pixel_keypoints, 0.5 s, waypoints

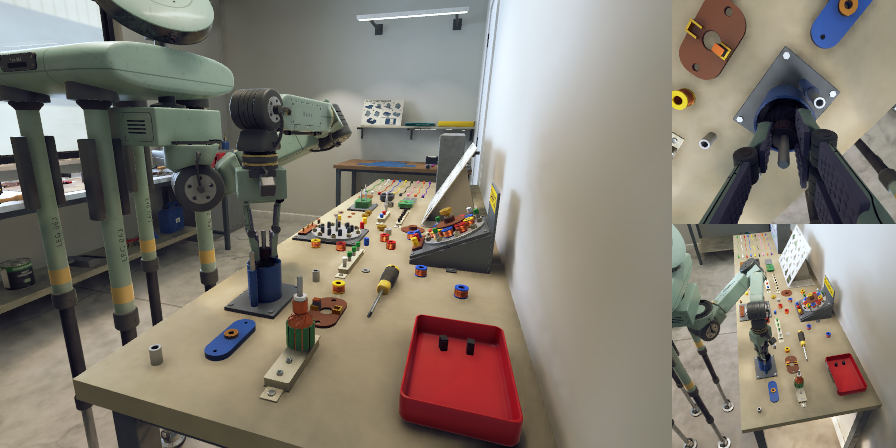R -135 43 688, -1 97 26, -94 8 -32, 21. Base. Camera 331, 1 -96 -26

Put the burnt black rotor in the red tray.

R425381470435480470419481474 B500500500
